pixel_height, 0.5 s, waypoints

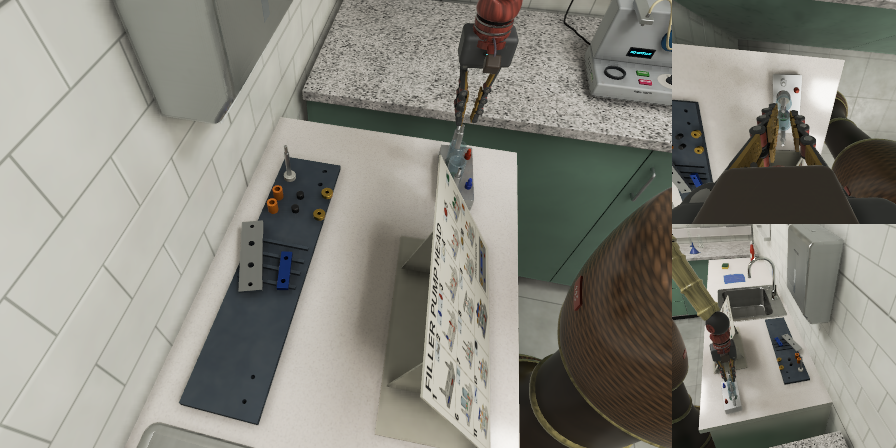R 265 594 721, 0 100 0, 99 0 -10, 19. Base. Camera 779, -1 81 59, 100 1 0

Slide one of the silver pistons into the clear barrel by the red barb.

R466109191500500500500
